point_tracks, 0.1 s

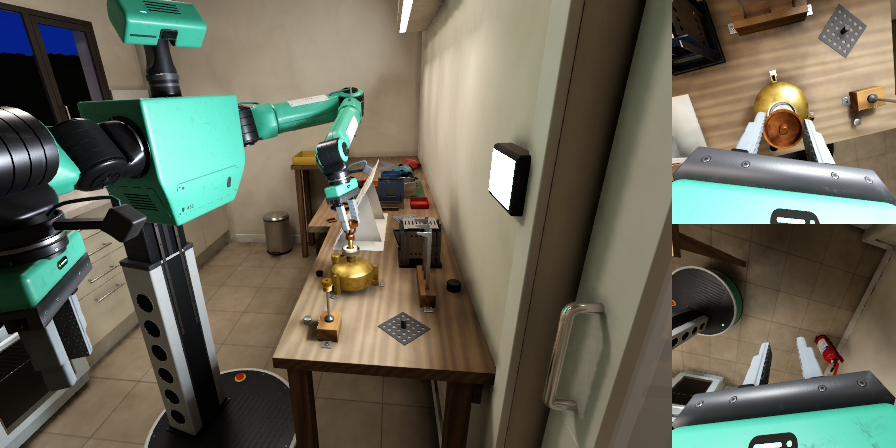R -271 139 350, 5 93 35, 28 33 -90, 34. L 43 -3 1005, 26 94 23, -52 33 -78, 49. Base. Camera 566, -5 -93 -36
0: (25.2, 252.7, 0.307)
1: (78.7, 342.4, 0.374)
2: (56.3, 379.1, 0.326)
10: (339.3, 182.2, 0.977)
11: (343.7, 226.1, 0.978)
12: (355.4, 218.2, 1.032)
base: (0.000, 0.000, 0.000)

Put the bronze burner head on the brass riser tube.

0: (25.9, 252.2, 0.308)
1: (79.0, 342.1, 0.374)
2: (56.7, 378.7, 0.326)
10: (340.1, 182.4, 0.981)
11: (343.1, 225.7, 0.985)
12: (355.7, 219.5, 1.026)
